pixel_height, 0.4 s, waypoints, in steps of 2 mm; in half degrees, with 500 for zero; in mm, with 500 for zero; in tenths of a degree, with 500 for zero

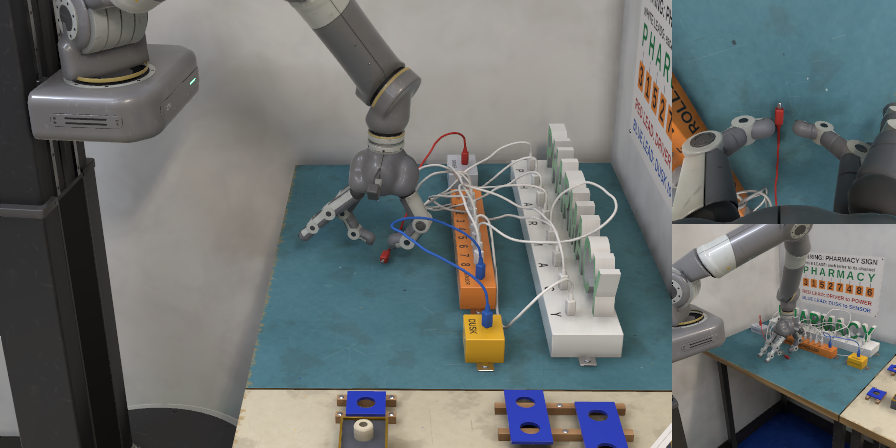R 51 827 1623, -5 100 2, -96 -5 28, 21, tips 0 -23 158, 30 124 157, 0 21 160, -30 123 159. Base. Camera 1660, -1 44 90, 100 3 0

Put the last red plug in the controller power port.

R383259401500500500501t500500499i500500501m500500500r500503498 B500500500
